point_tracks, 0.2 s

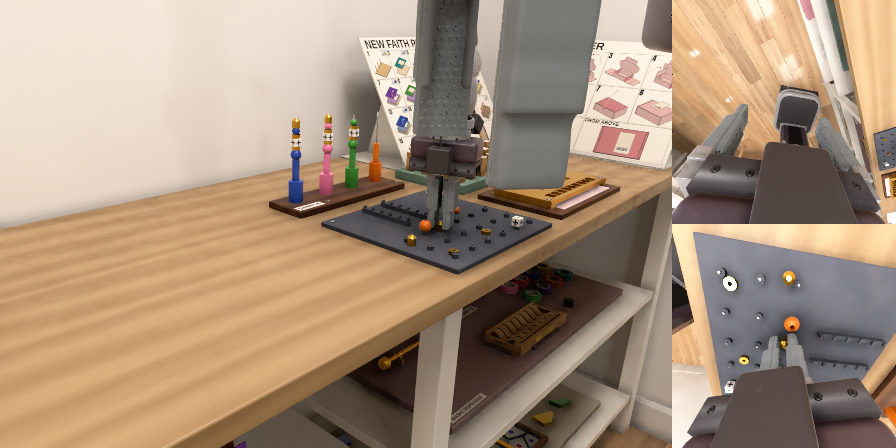R 156 -8 890, -2 94 33, -91 -16 39, 12. L 65 -43 274, -2 94 33, -15 -33 93, 94. Base. Camera 303, 3 -94 -33
0: (446.5, 137.9, 0.851)
1: (450.1, 219.3, 0.884)
2: (429.4, 216.0, 0.896)
10: (507.0, -174.6, 0.234)
11: (437.5, 110.2, 0.327)
12: (533.0, 157.9, 0.221)
base: (0.000, 0.000, 0.000)

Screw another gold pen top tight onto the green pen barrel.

0: (447.2, 125.2, 0.846)
1: (449.5, 207.3, 0.880)
2: (431.3, 204.6, 0.891)
10: (507.0, -174.4, 0.234)
11: (437.3, 110.4, 0.327)
12: (532.7, 158.5, 0.221)
